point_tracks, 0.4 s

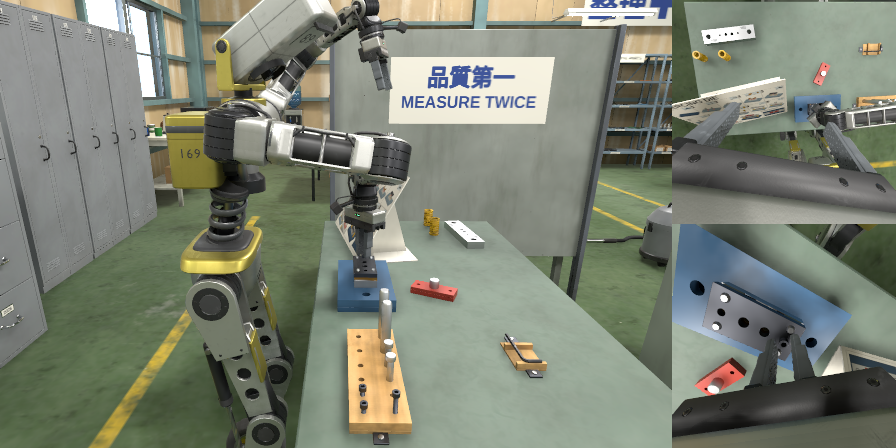R 75 74 1157, 0 95 30, -64 -23 73, 18. L 136 -386 1194, 28 94 21, -28 28 -92, 110. Base. Camera 509, 0 -95 -30
0: (363.6, 207.6, 1.121)
1: (367.6, 252.4, 1.143)
2: (357.9, 248.5, 1.171)
10: (372.5, 40.3, 1.169)
11: (379.5, 84.1, 1.134)
12: (387.5, 84.7, 1.254)
base: (0.000, 0.000, 0.000)

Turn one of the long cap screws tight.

0: (363.5, 207.2, 1.121)
1: (368.5, 251.7, 1.145)
2: (357.0, 248.5, 1.168)
10: (372.5, 40.2, 1.169)
11: (379.4, 84.1, 1.134)
12: (387.4, 84.7, 1.253)
